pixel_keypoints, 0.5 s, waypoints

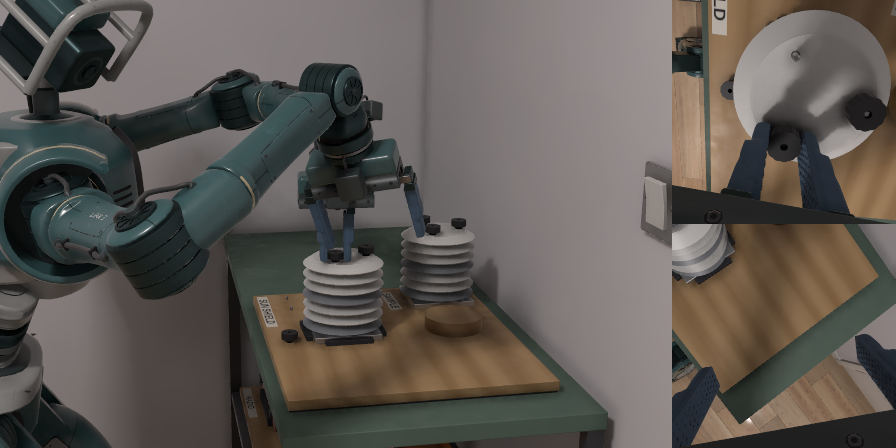R 48 10 1315, 26 81 52, 95 -13 -27, 110. L -1 42 1529, 0 97 26, 100 -2 7, 24. Base. Camera 582, 0 -97 -25

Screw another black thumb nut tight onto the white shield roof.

R513393500489520500585501500 L499424500504544490494537510 B500500500
